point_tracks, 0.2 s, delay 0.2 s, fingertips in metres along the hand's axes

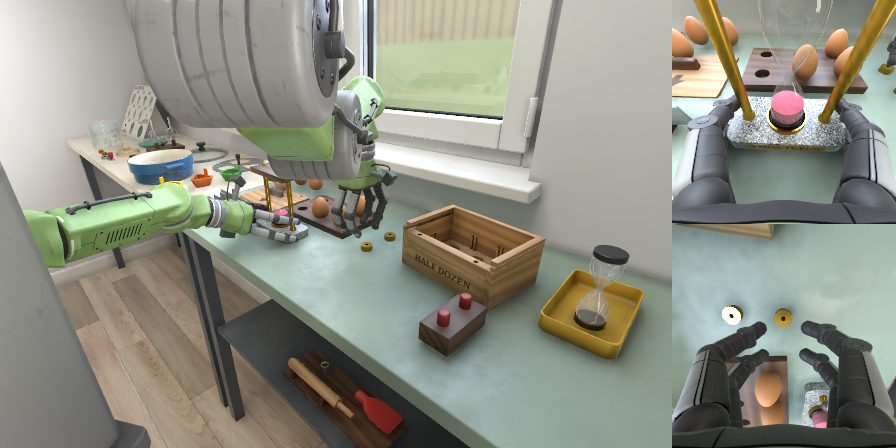R 53 2 781, 4 91 42, -73 31 -61, 38, tips 19 -27 147, 18 27 146, -18 27 147, -18 -27 147. L -145 -7 872, 68 9 73, 68 29 -67, 102, tips 18 63 149, 18 -55 151, -18 -73 146, -18 79 144. Base. Camera 390, -4 -90 -43
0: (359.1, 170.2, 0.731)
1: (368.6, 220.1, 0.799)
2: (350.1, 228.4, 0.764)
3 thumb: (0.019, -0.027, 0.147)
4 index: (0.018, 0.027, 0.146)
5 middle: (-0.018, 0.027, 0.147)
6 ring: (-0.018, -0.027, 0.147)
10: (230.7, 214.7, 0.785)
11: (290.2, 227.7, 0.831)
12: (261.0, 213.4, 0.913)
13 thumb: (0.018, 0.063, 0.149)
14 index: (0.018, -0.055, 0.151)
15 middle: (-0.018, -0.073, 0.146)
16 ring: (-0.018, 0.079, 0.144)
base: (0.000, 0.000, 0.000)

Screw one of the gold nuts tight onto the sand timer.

0: (359.1, 175.2, 0.735)
1: (368.7, 224.1, 0.803)
2: (350.2, 232.8, 0.768)
6 ring: (-0.018, -0.027, 0.146)
10: (230.6, 214.8, 0.784)
11: (288.2, 226.6, 0.836)
12: (262.7, 214.2, 0.908)
13 thumb: (0.018, 0.058, 0.150)
14 index: (0.018, -0.037, 0.152)
15 middle: (-0.018, -0.049, 0.152)
16 ring: (-0.018, 0.044, 0.152)
